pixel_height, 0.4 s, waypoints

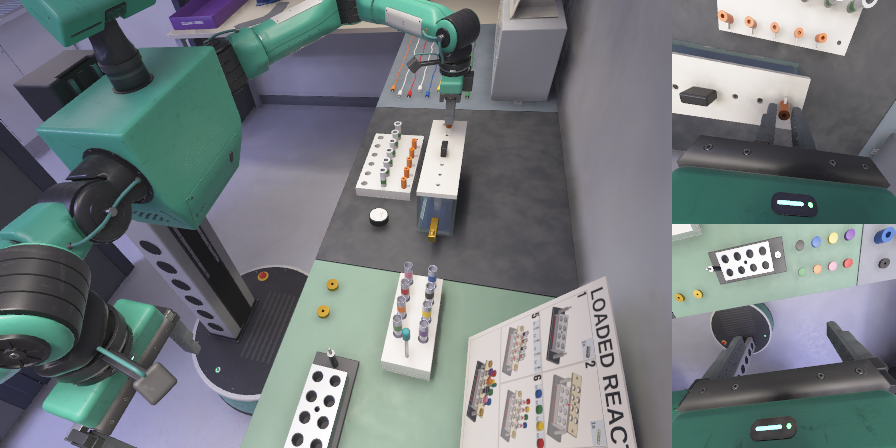R -268 427 149, 0 100 0, -28 0 -96, 110. L 204 572 844, 0 100 1, 29 0 96, 20. Base. Camera 748, -11 74 67, 99 15 0

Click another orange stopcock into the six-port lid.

R162394321500500500500 L446100215500527500500 B500500500
